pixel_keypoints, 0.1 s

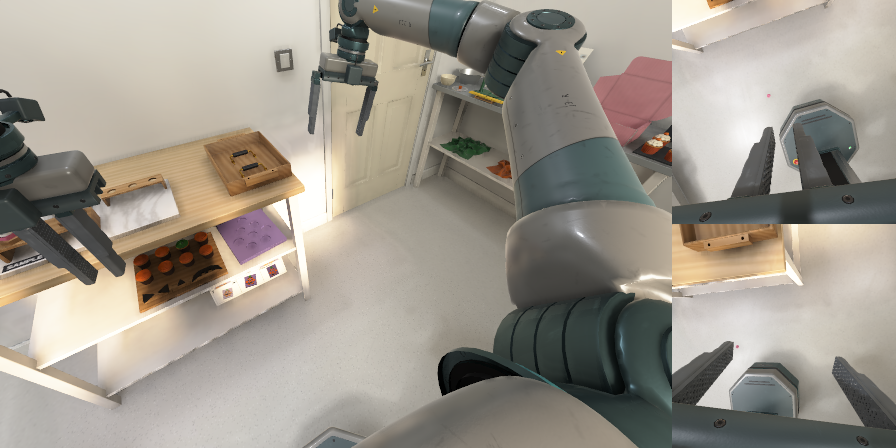R 1 -253 701, -19 74 65, 93 -9 37, 128. L -335 65 377, 0 71 70, 92 -28 28, 24. Base. Camera 1462, 0 -71 -70

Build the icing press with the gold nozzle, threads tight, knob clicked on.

R509290452465357428517372457 L202542591280610565247621578 B500500500
